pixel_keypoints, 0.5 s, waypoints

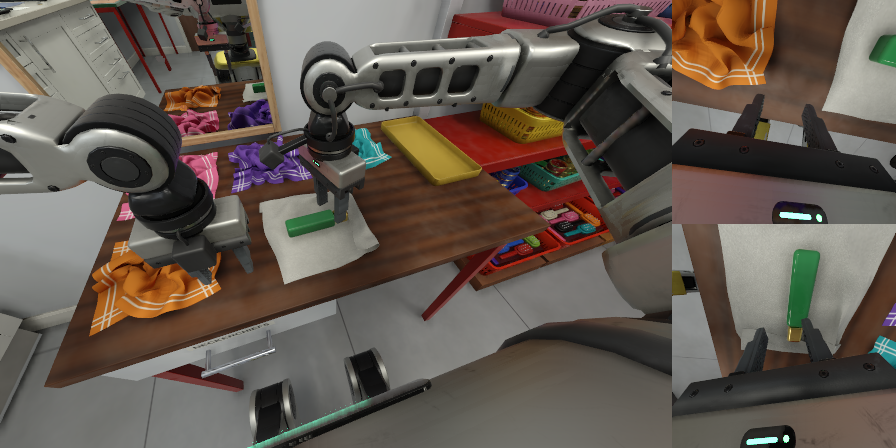R -10 -32 417, 0 64 77, -60 -62 51, 46. L -167 70 342, 0 64 77, 95 -24 21, 51. Base. Head -17 50. Camera 1100, 0 -64 -77

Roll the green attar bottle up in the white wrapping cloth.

R533398458543491491508478446 L397487553 B500500500
